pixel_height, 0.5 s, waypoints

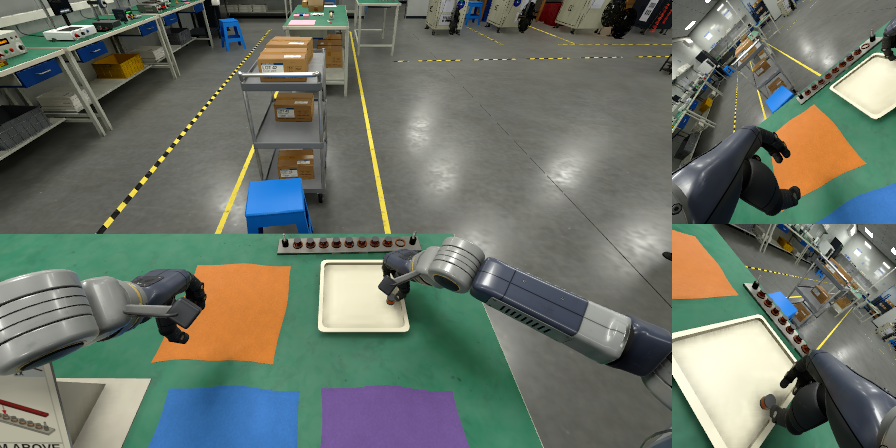R 131 564 388, 0 100 0, -37 0 93, 15, tips 15 26 125, 15 68 126, 7 43 74, -10 40 66, -22 39 60. L -240 439 242, 0 100 0, 0 0 -100, 42, tips 15 -18 125, 23 -75 125, 6 -75 125, -10 -40 66, -21 -39 60. Base. Head 0 43. Camera 611, 0 68 73, 100 0 0

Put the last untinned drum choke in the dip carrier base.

R392291045500500500499t500500500i500500500m500499499r500500499l500499499 L188318173500500500499t500500500i500500500m500500500r500500500l500500500 B500500500 E501500
